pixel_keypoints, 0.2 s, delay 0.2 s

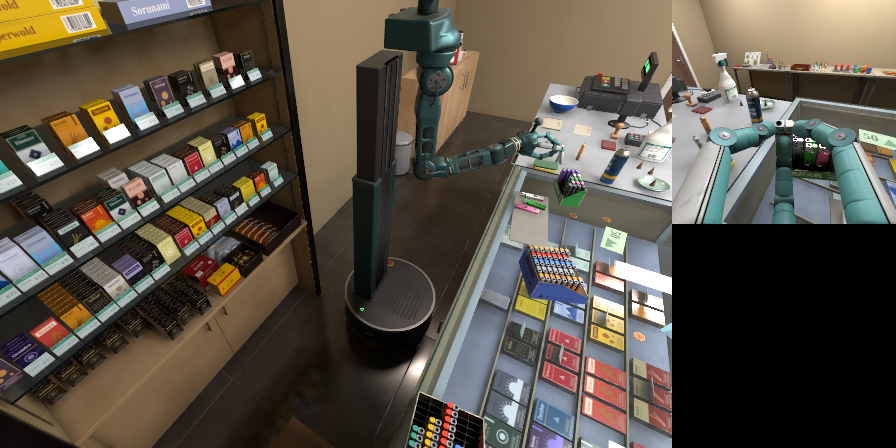R 848 -288 1237, 98 20 -7, -21 94 -26, 13, tips 0 -20 152, 17 10 152, -4 2 145. Base. Camera 1826, -5 -74 -67

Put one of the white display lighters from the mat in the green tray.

R683402529715411522713419524t500505498i494496497m493504504
